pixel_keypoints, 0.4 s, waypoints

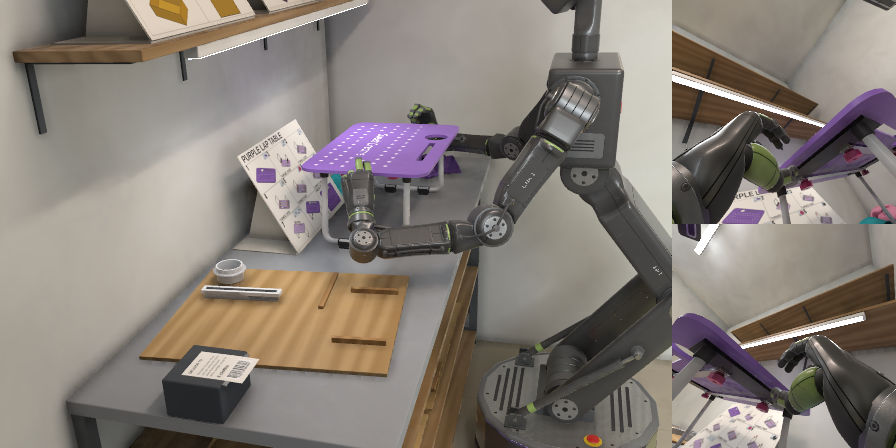R 251 -320 2224, -62 33 -71, -7 -93 -37, 32, tips 15 24 124, 23 72 125, 6 71 124, -10 42 60, -22 40 54. L 67 -119 1727, -3 -36 93, 6 93 36, 36, tips 15 -21 124, 22 -72 125, 5 -71 125, -10 -41 60, -22 -40 54. Base. Camera 742, -5 -93 -36

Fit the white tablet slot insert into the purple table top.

R609315495588343503586325502t500499500i501499501m500498501r500499504l501499504 L542449467529449469527420473t500499501i501501500m501500500r500500504l500502505 B500500500
